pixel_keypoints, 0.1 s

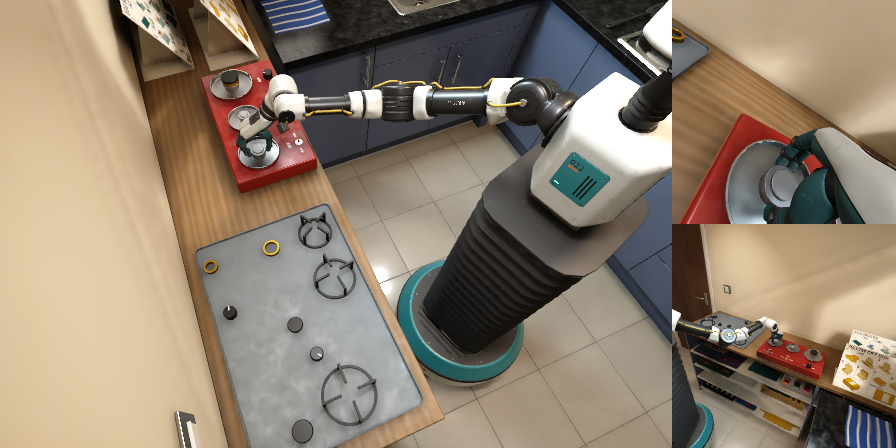R -241 -229 1244, 0 49 87, -98 18 -10, 43, tips 15 17 125, 24 75 125, 6 75 125, -10 43 56, -22 42 51. Base. Camera 1975, 0 -49 -87

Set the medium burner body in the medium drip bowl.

R414347500434385501411390500t500496500i500504500m500504500r500499500l500500500 B500500500
